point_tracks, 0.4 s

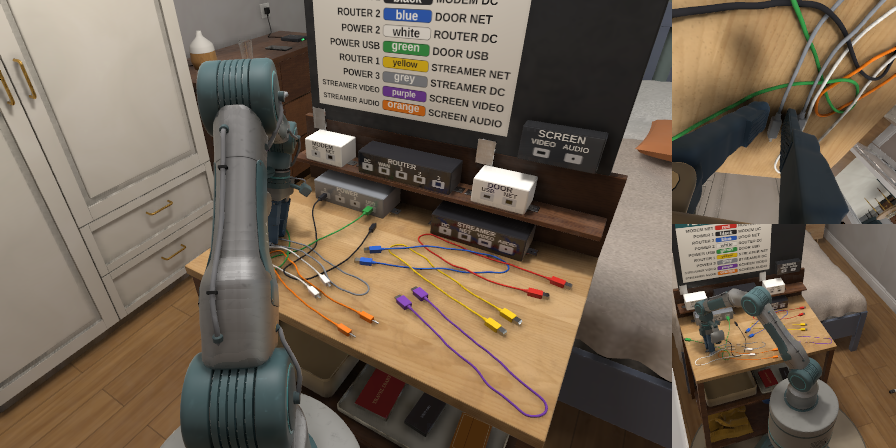R -156 33 1091, -10 94 34, -32 29 -90, 20. Base. Camera 645, -5 -83 -56
0: (274.5, 189.6, 1.051)
1: (275.3, 234.0, 1.109)
2: (268.0, 239.1, 1.073)
base: (0.000, 0.000, 0.000)

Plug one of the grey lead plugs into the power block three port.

0: (274.8, 192.2, 1.055)
1: (274.2, 236.8, 1.109)
2: (268.3, 240.8, 1.080)
